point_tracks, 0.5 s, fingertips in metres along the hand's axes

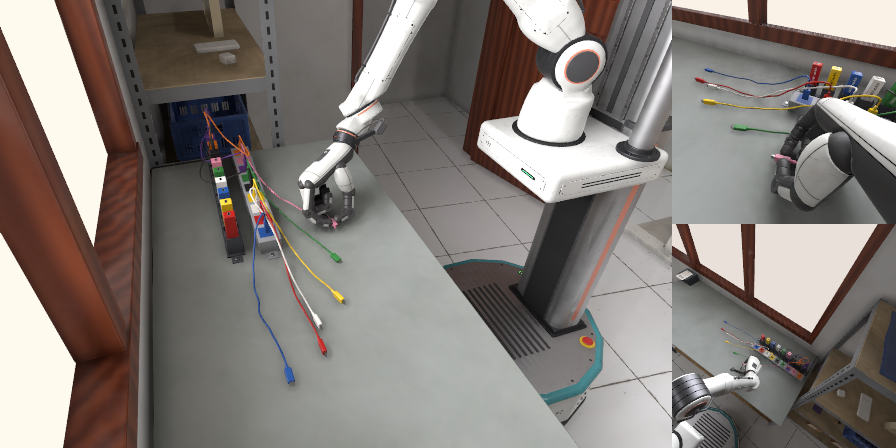R -7 6 1062, 19 96 19, -91 24 -34, 0, tips 25 53 154, 26 78 157, 9 62 98, -14 57 88, -29 56 79. Base. Camera 651, 0 -80 -61
0: (322.3, 175.0, 1.039)
1: (336.1, 224.3, 1.065)
2: (328.3, 226.4, 1.058)
3 thumb: (0.025, 0.053, 0.154)
4 index: (0.026, 0.078, 0.157)
5 middle: (0.009, 0.062, 0.098)
6 ring: (-0.014, 0.057, 0.088)
7 little: (-0.029, 0.056, 0.079)
base: (0.000, 0.000, 0.000)

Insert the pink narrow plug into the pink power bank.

0: (322.5, 163.9, 1.021)
1: (336.5, 214.3, 1.048)
2: (328.6, 216.4, 1.041)
3 thumb: (0.025, 0.055, 0.153)
4 index: (0.026, 0.076, 0.156)
5 middle: (0.009, 0.063, 0.095)
6 ring: (-0.014, 0.058, 0.085)
7 little: (-0.030, 0.057, 0.077)
